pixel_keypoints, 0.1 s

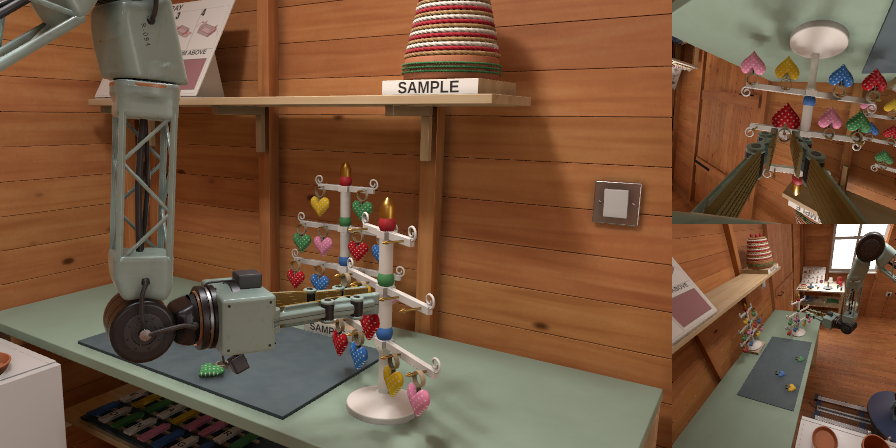R 37 122 977, 89 -4 44, -44 -16 88, 26. Base. Camera 510, 1 -98 -17

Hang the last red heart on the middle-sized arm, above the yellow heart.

R453623500527617507517609494 B500500500
